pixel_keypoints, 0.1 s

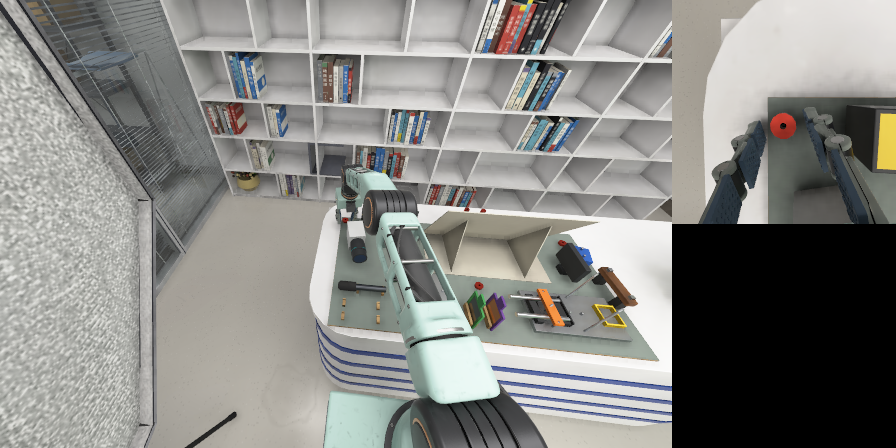R 42 -23 1074, -4 49 87, 99 -11 11, 45. Base. Camera 787, 0 -70 -72

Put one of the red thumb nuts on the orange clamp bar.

R511466501505491502512490499 B500500500
